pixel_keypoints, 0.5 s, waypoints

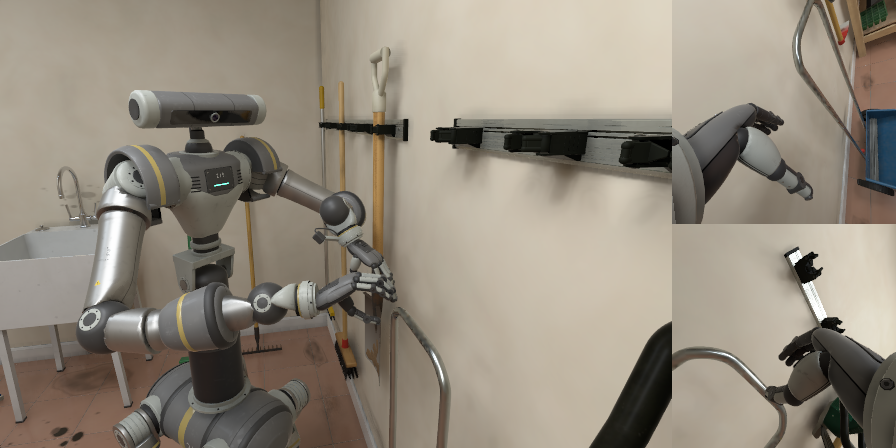R 82 145 670, 86 51 -1, 51 -85 -13, 39, tips 13 14 104, 18 65 105, 3 65 105, -10 66 102, -23 68 92. L 74 153 912, 2 96 27, -83 -13 54, 81, tips 13 10 103, 18 -89 104, 3 -89 105, -11 -90 102, -24 -88 86. Camera 1434, -2 -96 -27

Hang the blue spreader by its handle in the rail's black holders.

R517598501566673501585628500t500500500i500499500m500499500r500499500l500499500 L530523500
